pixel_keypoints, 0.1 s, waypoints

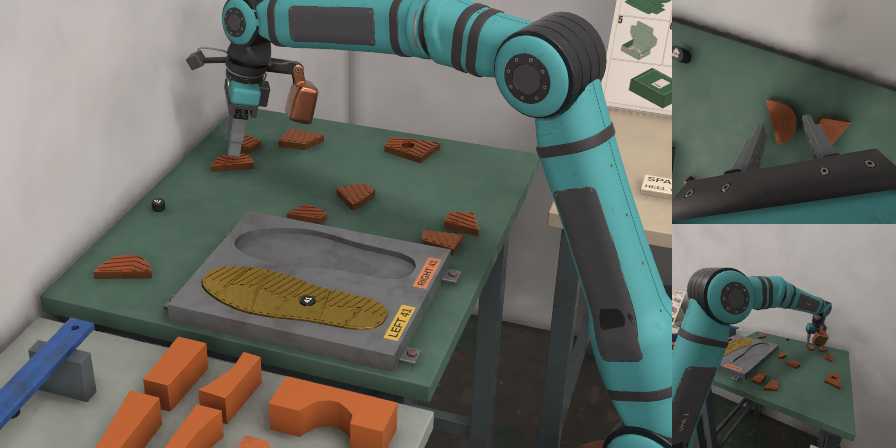R -177 -143 1932, -20 86 48, -16 -51 85, 51. Camera 930, -1 -85 -52

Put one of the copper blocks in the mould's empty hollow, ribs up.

R408285502399393502395366502
